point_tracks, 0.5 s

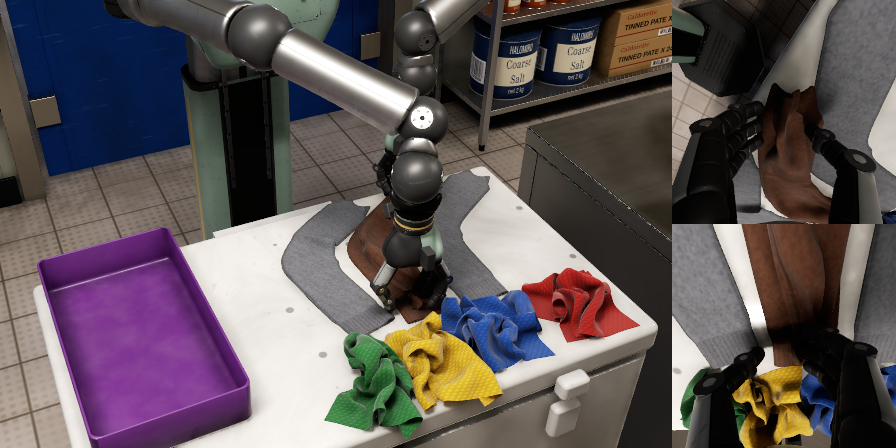R 115 117 1343, 0 79 61, 91 -25 34, 45, tips 0 -32 145, 23 30 147, 0 31 147, -23 30 146. L 137 -70 1589, 1 79 61, 84 33 -44, 48, tips 0 34 145, 23 -31 147, 0 -32 147, -23 -31 147. Base. Camera 1780, 0 -80 -60
0: (411.4, 237.4, 1.270)
1: (389.0, 301.8, 1.332)
2: (424.6, 290.3, 1.354)
3: (0.000, -0.032, 0.145)
4: (0.023, 0.030, 0.147)
5: (0.000, 0.031, 0.147)
6: (-0.023, 0.030, 0.146)
10: (410.3, 131.7, 1.516)
11: (423.1, 191.8, 1.574)
12: (391.7, 180.6, 1.604)
13: (0.000, 0.034, 0.145)
14: (0.023, -0.031, 0.147)
15: (0.000, -0.032, 0.147)
16: (-0.023, -0.031, 0.147)
base: (0.000, 0.000, 0.000)

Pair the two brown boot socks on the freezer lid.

0: (410.7, 219.4, 1.249)
1: (388.1, 285.6, 1.311)
2: (424.2, 274.3, 1.333)
3: (0.000, -0.033, 0.145)
4: (0.023, 0.031, 0.146)
5: (0.000, 0.030, 0.147)
10: (410.3, 127.8, 1.512)
11: (423.2, 188.2, 1.570)
12: (391.7, 177.1, 1.600)
14: (0.023, -0.032, 0.147)
16: (-0.023, -0.032, 0.147)
